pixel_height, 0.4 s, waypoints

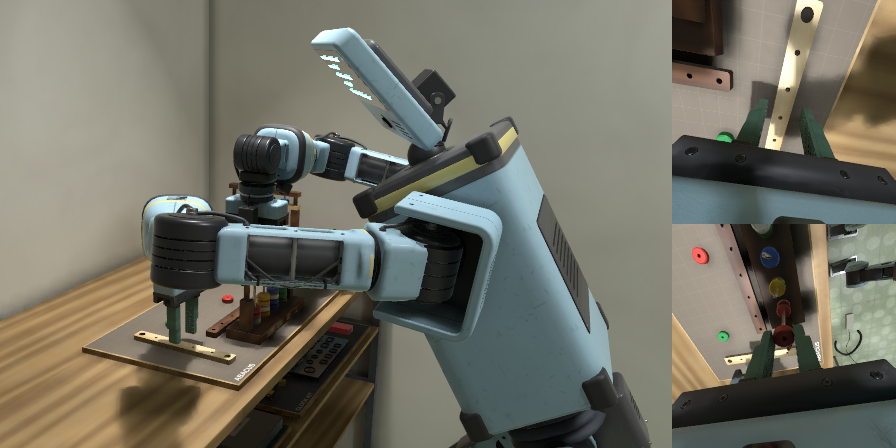R -136 405 1197, 0 100 0, 94 0 -35, 25. L -259 524 1110, 0 100 0, -39 0 -92, 40. Base. Camera 573, 1 26 96, 100 -5 0

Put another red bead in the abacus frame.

R254266152500500500475 L182340030 B500500500
